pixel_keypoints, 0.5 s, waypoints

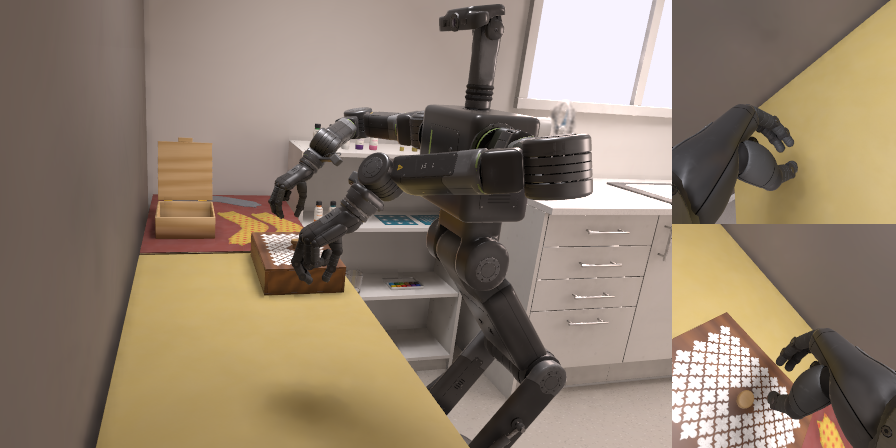R -133 -31 1531, -11 95 28, -86 5 -51, 36, tips 15 21 124, 24 72 125, 6 72 125, -10 40 66, -22 39 60. L -36 97 1029, -8 96 28, 97 0 26, 18, tips 15 -30 124, 24 -63 125, 7 -64 125, -10 -40 66, -21 -39 60. Base. Camera 587, 7 -96 -28

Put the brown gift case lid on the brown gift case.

R437387474438453470417449465t500499500i500500500m500500500r500500500l501500500 L485484500488574499471575501t500500500i500500500m500500500r500500500l501500499 B500500500
